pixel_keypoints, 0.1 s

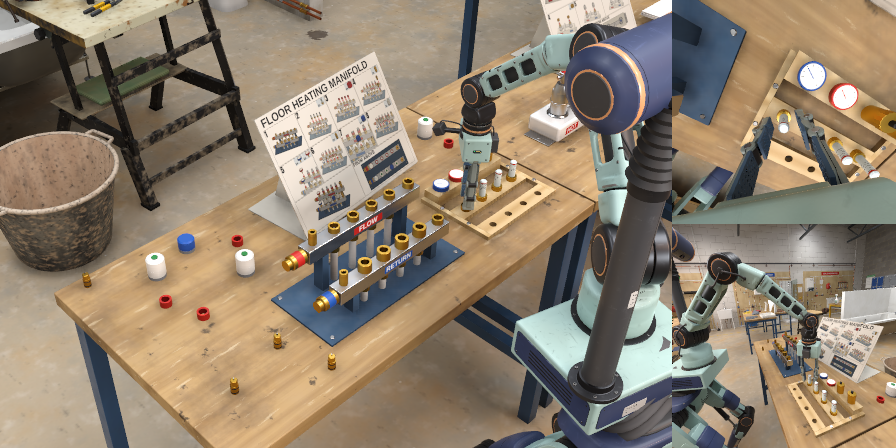R 307 -68 2020, -1 78 62, 2 -62 78, 41. Base. Camera 1253, 0 -78 -62

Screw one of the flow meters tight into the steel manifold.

R634401505630476505627453505
